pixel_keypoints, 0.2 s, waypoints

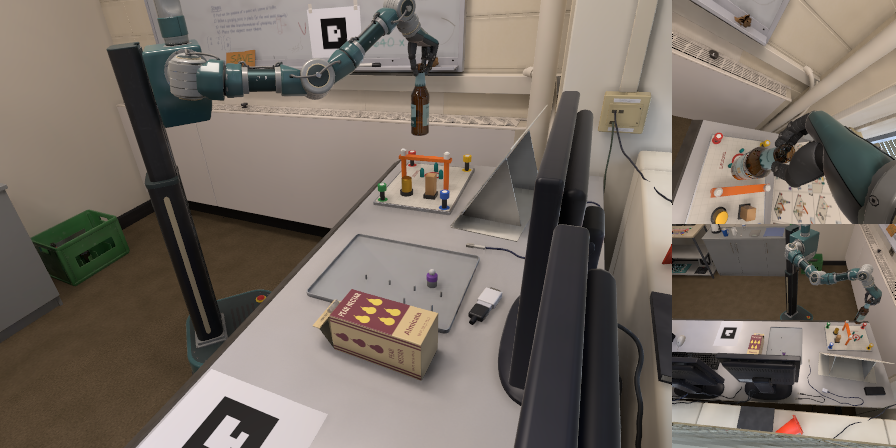R 272 -494 1406, 10 87 49, 78 -37 50, 21, tips 15 27 124, 24 62 126, 6 63 125, -10 43 56, -22 41 51. Base. Camera 1420, -10 -87 -49

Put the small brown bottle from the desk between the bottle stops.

R583210499580271502585268497t503523493i497486495m500490496r500500500l500500500 B523501503
